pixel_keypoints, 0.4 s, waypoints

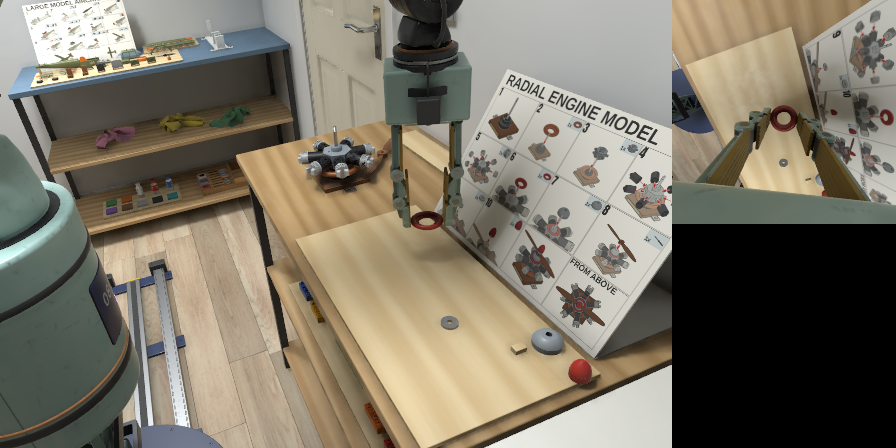R 149 -24 848, 10 85 52, 99 -4 -12, 53. Camera 1353, -9 -84 -53

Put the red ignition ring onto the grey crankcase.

R544305609529403599565398608
